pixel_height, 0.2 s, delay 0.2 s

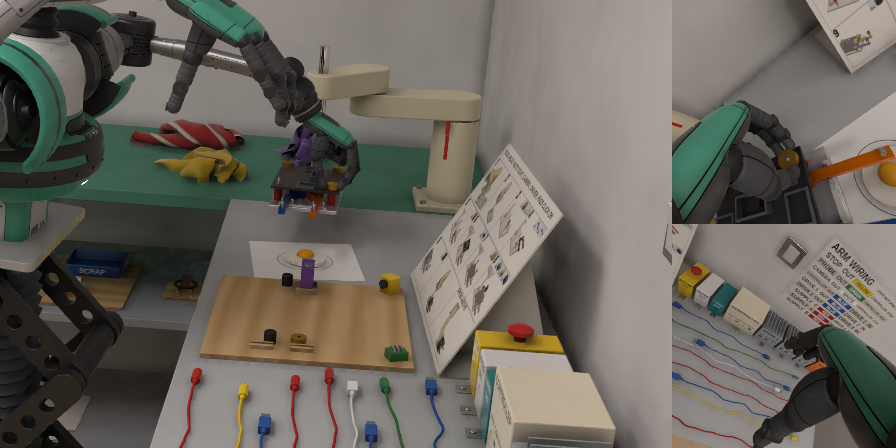R -95 257 1175, 0 100 0, 100 0 -7, 96, tips 15 -12 123, 21 106 124, 4 106 125, -13 107 122, -28 104 102. L 38 581 2065, -1 100 1, -100 -1 -5, 17, tips 16 -31 124, 23 -62 125, 6 -63 125, -10 -42 56, -22 -41 51. Base. Camera 713, 2 31 95, 100 -8 0

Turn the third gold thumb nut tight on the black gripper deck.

R228107456t500500500i500500500m500500500r500500500l500500500 L332180133499517499503t500501500i499498500m500498500r500500501l501500500 B500500500
